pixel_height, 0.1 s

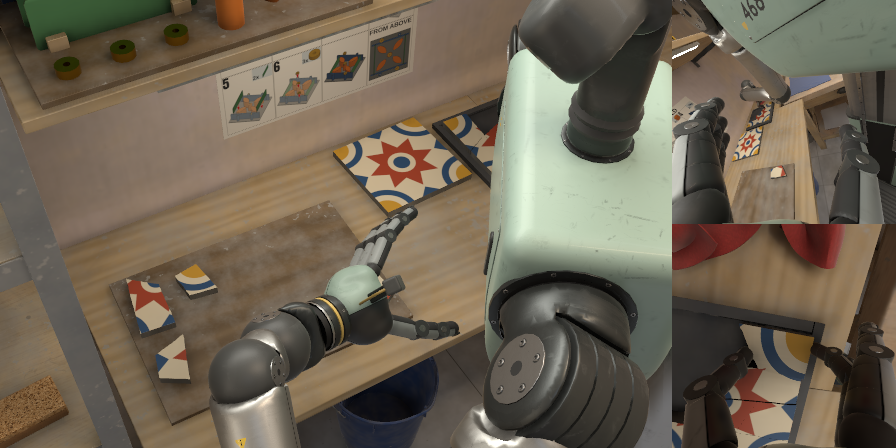R 461 1158 1282, 20 97 13, 69 -5 -72, 65, tips 0 -45 145, 23 87 141, 0 37 147, -23 78 145. L 108 819 659, 73 25 63, 42 56 -71, 126, tips 0 76 145, 23 -74 147, 0 -74 147, -23 -74 147. Camera 1190, 0 74 67, 100 0 0

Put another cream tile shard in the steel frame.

R561139033500500500501t500500500i500500500m500501500r500500500 L420274371500500500500
